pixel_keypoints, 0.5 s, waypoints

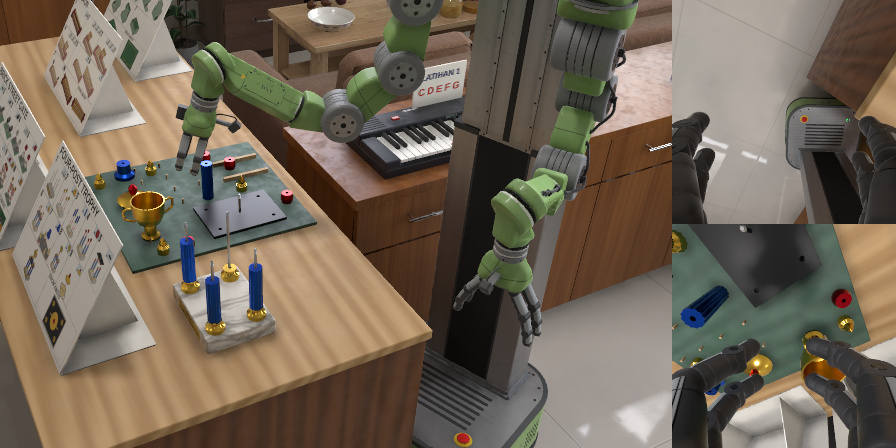R -336 -143 1939, -30 78 55, -4 57 -82, 40, tips 18 -28 147, 18 28 147, -18 28 146, -18 -27 147. L 303 175 1589, -4 81 58, -78 -39 49, 126, tips 18 74 147, 18 -74 147, -18 -74 147, -18 74 147. Base. Camera 1956, 4 -82 -58

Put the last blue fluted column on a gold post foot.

R372325554366380552361396556t500500500i500500500m500500500r500500500 L669562500 B500500500
